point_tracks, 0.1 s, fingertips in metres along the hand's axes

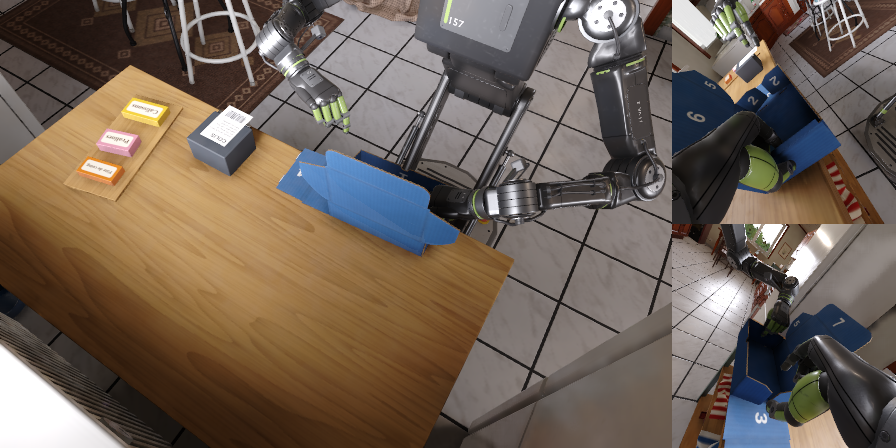R 0 -224 1038, 28 73 63, 63 36 -69, 30, tips 15 16 124, 15 78 126, 7 43 74, -10 40 66, -22 39 59. L 227 -15 1023, -9 47 88, 85 49 -17, 0, tips 17 -38 123, 16 -55 124, 6 -46 62, -10 -43 56, -22 -42 51. Base. Camera 918, 0 -52 -85
0: (319.2, 74.8, 0.963)
1: (328.3, 121.8, 1.055)
2: (342.1, 126.4, 1.021)
3 thumb: (0.015, 0.016, 0.124)
4 index: (0.015, 0.078, 0.126)
5 middle: (0.007, 0.043, 0.074)
6 ring: (-0.010, 0.040, 0.066)
7 little: (-0.022, 0.039, 0.059)
10: (454.0, 187.2, 0.918)
11: (440.9, 218.4, 1.021)
12: (432.9, 214.0, 1.025)
13 thumb: (0.017, -0.038, 0.123)
14 index: (0.016, -0.055, 0.124)
15 middle: (0.006, -0.046, 0.062)
16 ring: (-0.010, -0.043, 0.056)
17 little: (-0.022, -0.042, 0.051)
base: (0.000, 0.000, 0.000)

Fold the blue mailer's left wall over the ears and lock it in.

0: (319.3, 74.8, 0.963)
1: (328.3, 121.8, 1.056)
2: (342.3, 126.5, 1.021)
7 little: (-0.021, 0.039, 0.060)
10: (453.9, 187.8, 0.920)
11: (440.7, 218.8, 1.024)
12: (432.6, 214.4, 1.027)
13 thumb: (0.020, -0.063, 0.111)
14 index: (0.020, -0.035, 0.114)
15 middle: (0.006, -0.045, 0.064)
16 ring: (-0.011, -0.043, 0.057)
